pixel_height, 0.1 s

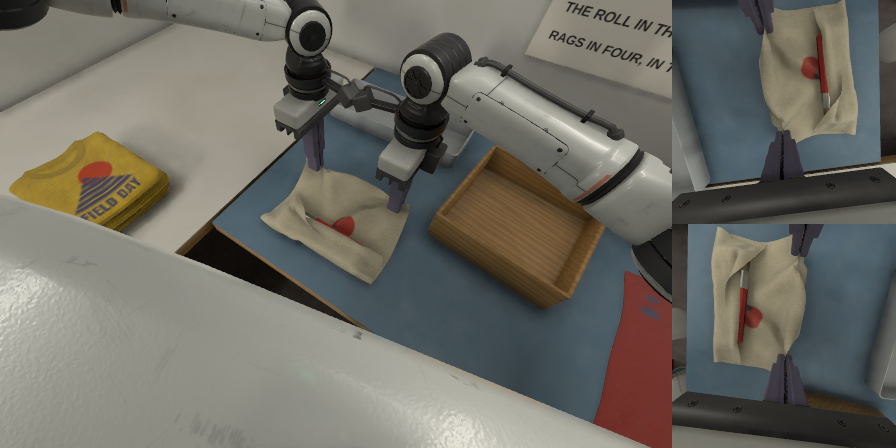R 112 455 329, 0 100 0, 56 0 83, 2. L -41 453 431, 0 100 1, -57 1 -82, 2. Base. Head 22 58. Camera 509, 0 85 53, 100 0 0

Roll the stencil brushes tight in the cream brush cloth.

R395201062500500500501 L314157067500500500502 B500500500
